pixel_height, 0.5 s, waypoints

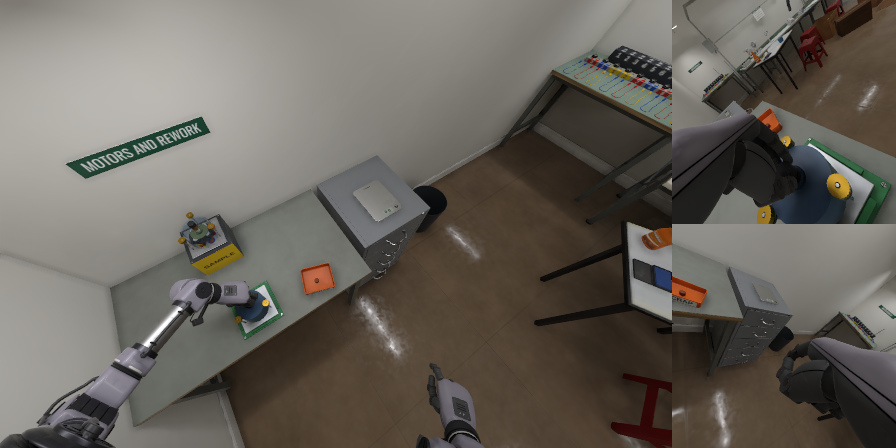R 261 772 -77, 0 100 0, 31 0 95, 0, tips 32 78 94, 26 110 121, 5 41 64, -11 37 59, -27 36 54. L -328 894 180, -1 100 0, -98 0 -21, 15, tips 15 -33 124, 22 -63 126, 5 -63 125, -12 -43 56, -28 -40 51. Base. Camera 1018, 0 87 50, 100 0 0

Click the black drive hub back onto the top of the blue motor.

R433392246i500500500m500500500r500500500l500500500 L244302127500500500501t500502500i500500501m500499501r500500500l500500500 B500500500
